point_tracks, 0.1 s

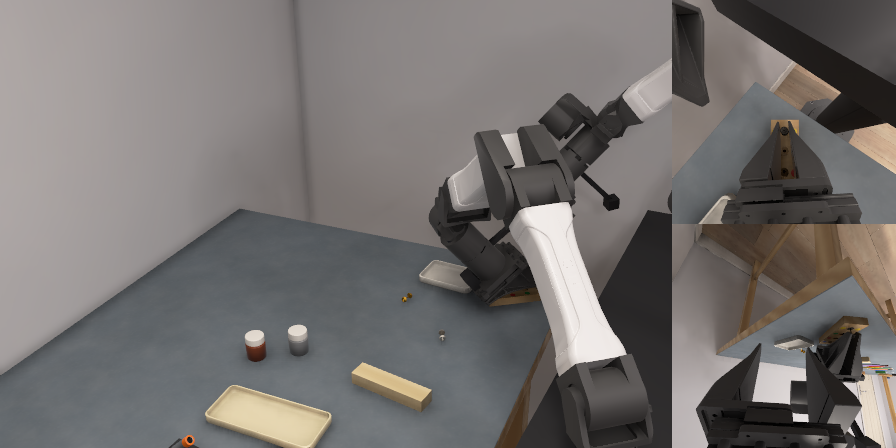R 369 5 1349, -65 71 26, 12 44 -89, 60. L 355 94 1262, 68 58 44, 21 43 -88, 12. Camera 703, -5 -89 -45
0: (581.6, 178.8, 1.318)
1: (526.0, 216.6, 1.384)
2: (541.9, 235.6, 1.313)
10: (499.1, 237.5, 1.209)
11: (543.3, 281.8, 1.248)
12: (535.0, 272.8, 1.276)

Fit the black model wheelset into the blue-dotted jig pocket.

0: (581.4, 178.6, 1.318)
1: (526.0, 216.6, 1.384)
2: (541.8, 235.5, 1.313)
10: (499.2, 237.5, 1.209)
11: (541.8, 280.1, 1.253)
12: (536.5, 274.4, 1.271)
